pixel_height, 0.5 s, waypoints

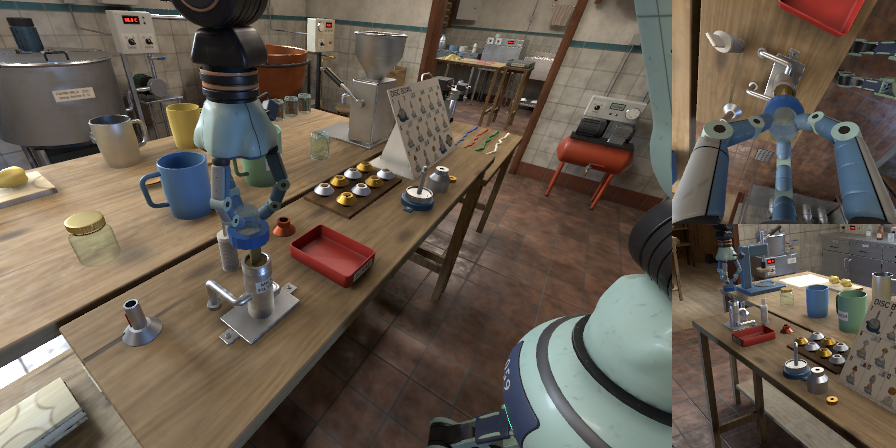R -110 234 364, 0 100 0, 70 0 -71, 28, tips 0 -23 146, 19 12 146, -18 10 146. Base. Camera 457, 3 56 83, 100 -6 0

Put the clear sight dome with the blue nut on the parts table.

R229277163500535499486t500513494i483489491m516491492 B499500500
